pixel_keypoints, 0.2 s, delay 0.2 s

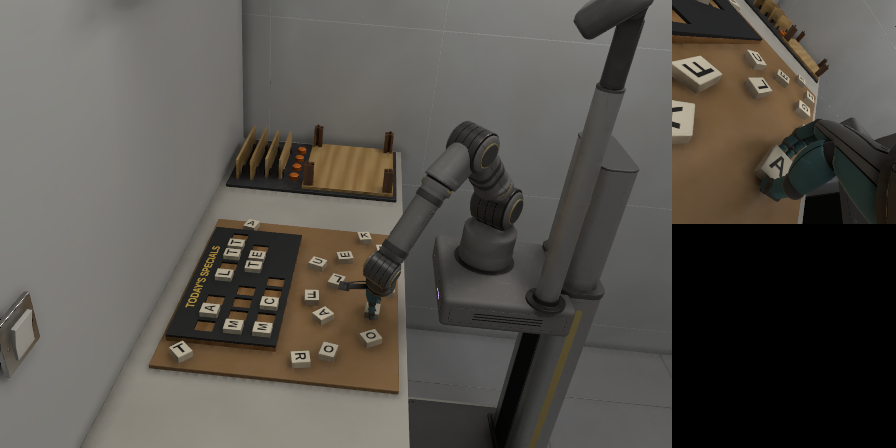R 87 198 1444, -6 85 52, 16 -50 85, 37, tips 13 13 105, 18 64 106, 3 63 106. Base. Camera 939, 6 -85 -52

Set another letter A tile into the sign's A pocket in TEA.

R541549492535619498536604488t501522495i500486497m500492498 B500500500
